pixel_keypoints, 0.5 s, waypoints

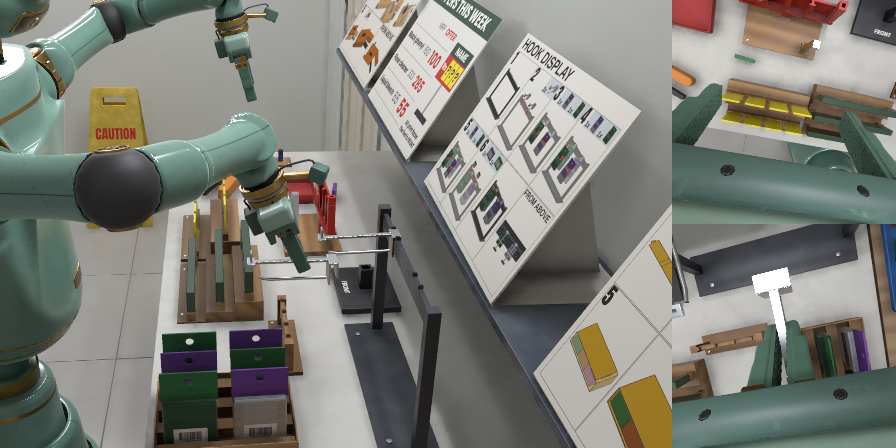R -53 57 1250, 37 81 46, 15 43 -89, 7. L -183 -290 1728, 21 87 45, 14 43 -89, 110. Base. Camera 856, 4 -90 -43

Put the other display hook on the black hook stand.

R500452460529548459530558463 L398213500
